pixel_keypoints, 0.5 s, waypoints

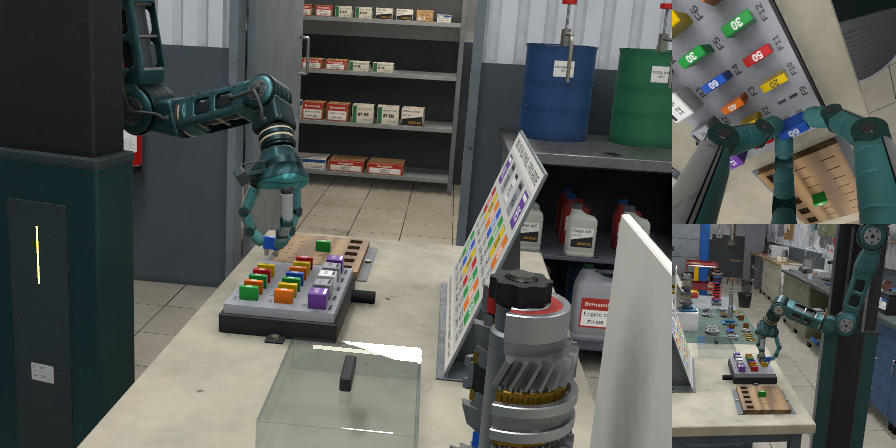R -99 25 1423, -5 97 25, -38 -25 89, 17, tips 0 -10 152, 25 15 152, -10 6 153. Base. Camera 480, 5 -97 -25

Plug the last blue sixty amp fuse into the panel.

R441435498441542502437536493t499517491i481490492m523485484 B500500500
